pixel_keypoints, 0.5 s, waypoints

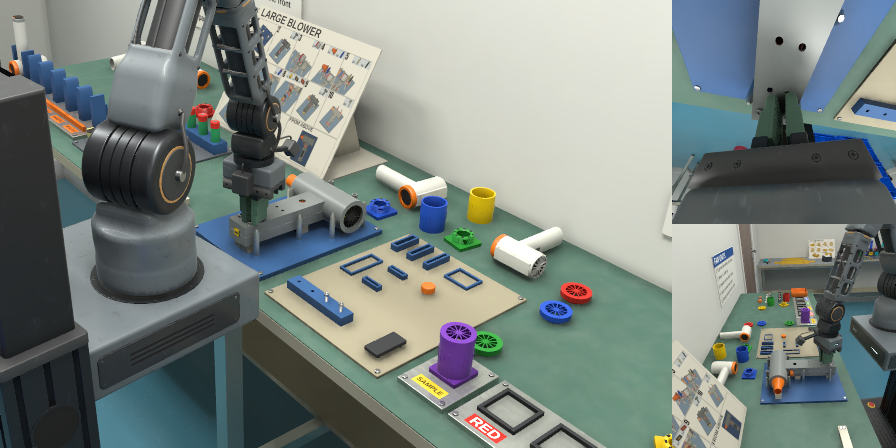R -143 -18 1515, -4 88 48, 90 24 -37, 9. Base. Camera 787, 4 -88 -48

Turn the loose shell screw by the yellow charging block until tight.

R419391499415481499423487499 B500500500
